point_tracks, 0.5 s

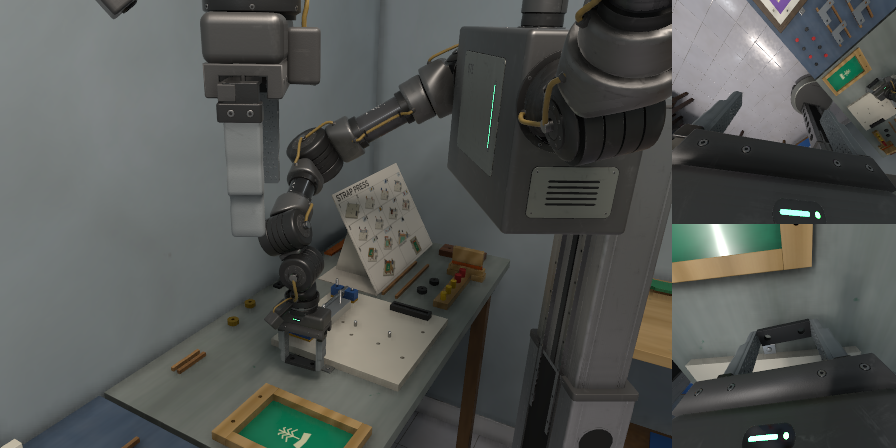R -70 280 1106, -2 93 36, -92 -16 36, 69. L -57 -26 393, -2 93 36, -2 -36 93, 110. Base. Camera 703, 2 -93 -36
0: (301.0, 307.1, 1.063)
1: (320.7, 363.3, 1.090)
2: (282.0, 352.6, 1.122)
10: (251.5, 13.8, 0.350)
11: (266.6, 165.7, 0.454)
12: (246.1, 219.1, 0.333)
base: (0.000, 0.000, 0.000)

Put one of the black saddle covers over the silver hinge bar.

0: (299.0, 261.6, 1.141)
1: (314.8, 315.4, 1.166)
2: (284.5, 306.2, 1.201)
10: (252.0, 13.0, 0.352)
11: (266.9, 164.8, 0.455)
12: (246.6, 217.5, 0.334)
